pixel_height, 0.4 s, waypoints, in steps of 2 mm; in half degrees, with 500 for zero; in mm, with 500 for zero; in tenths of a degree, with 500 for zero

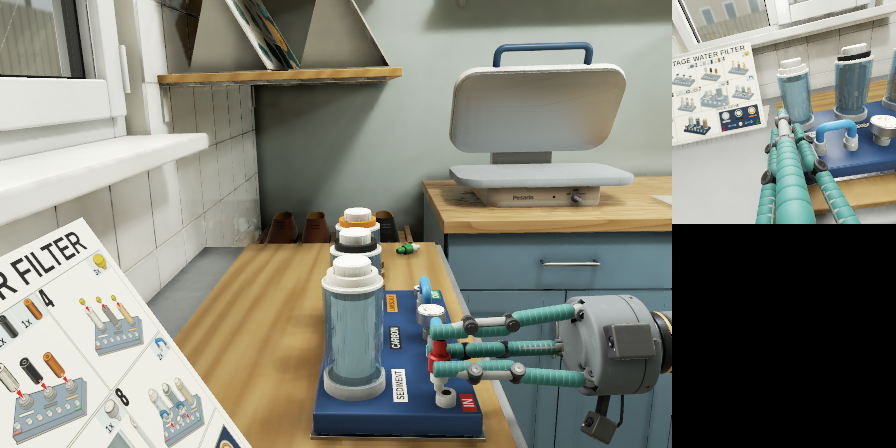R 104 268 521, -100 1 0, -1 -51 86, 26. Base. Camera 1207, -1 24 97, 100 3 0

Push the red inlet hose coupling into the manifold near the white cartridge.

R448348471499500498488 B500500500
